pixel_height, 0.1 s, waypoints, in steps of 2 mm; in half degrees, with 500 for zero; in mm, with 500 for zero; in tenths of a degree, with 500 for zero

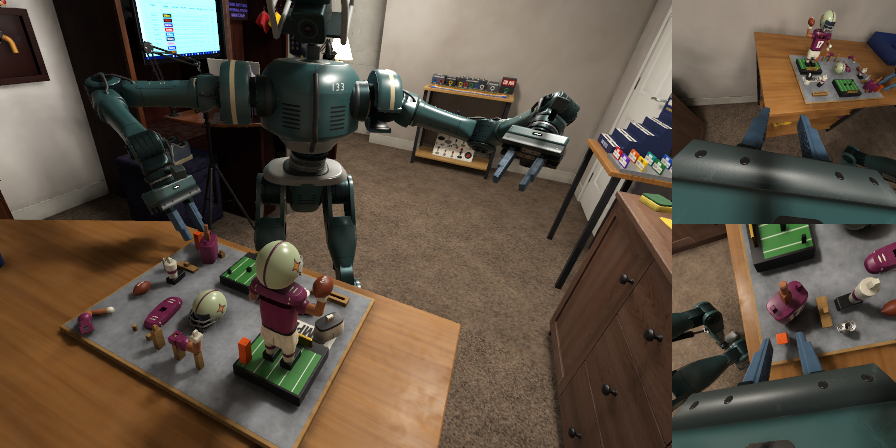R -299 447 673, 45 87 -21, -42 0 -91, 33. L 362 244 619, -58 54 -61, -72 1 69, 40. Base. Camera 1306, 4 51 86, 100 -7 0

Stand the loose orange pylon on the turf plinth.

R197236423500500500500 L510178531 B500500500
